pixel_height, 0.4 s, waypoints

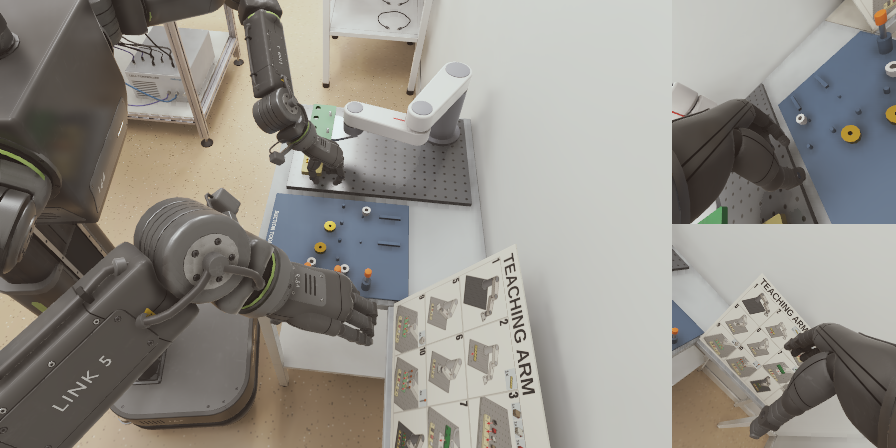R -6 452 187, 0 100 1, 100 0 5, 81, tips 13 -10 103, 18 89 104, 3 90 105, -11 90 102, -24 88 86. L -2 708 607, 0 100 1, -100 0 7, 19, tips 13 -16 104, 13 -58 105, 5 -37 61, -9 -34 55, -18 -33 50. Base. Camera 807, 2 82 57, 100 -2 0

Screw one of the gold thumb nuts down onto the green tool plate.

R320316355t500500500 L330220043499498500504t500502500i499494501m500500500r500501501l500500500 B500500500
